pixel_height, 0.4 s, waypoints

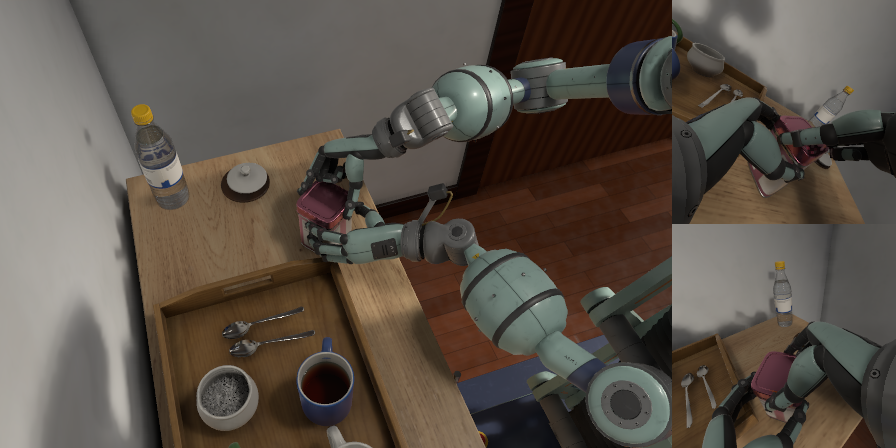R -25 763 609, -35 79 -50, -82 -1 57, 53, tips 14 0 125, 15 92 127, 6 44 64, -10 42 56. L -9 796 592, -55 37 75, 81 2 59, 68, tips 20 -7 125, 23 -92 126, 5 -89 125, -12 -86 122. Camera 877, -1 81 59, 100 1 0

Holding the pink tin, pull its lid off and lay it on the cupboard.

R323192128499500500485t503541496i502465499m500500500r500500500 L332221069500500497485t500449485i497530497m500518497r500506500
